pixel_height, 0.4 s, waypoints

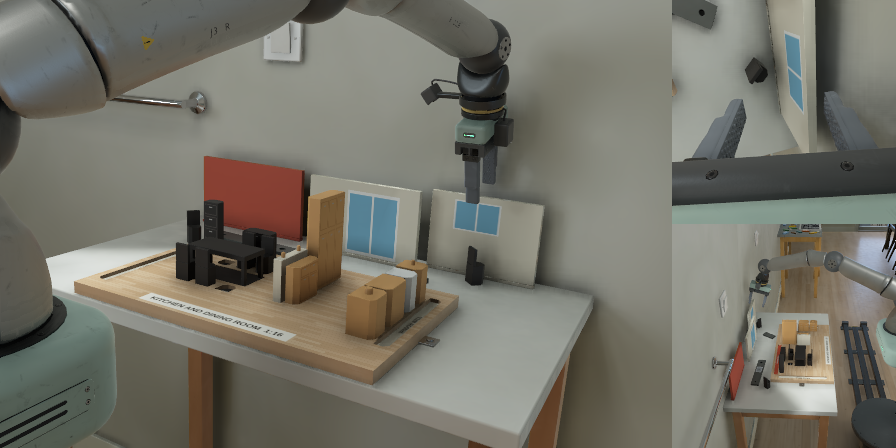R 243 195 1034, 13 96 23, 49 -27 83, 67. Base. Camera 360, 1 25 97, 100 -5 0

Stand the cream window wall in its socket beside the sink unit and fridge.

R480204131501499499500
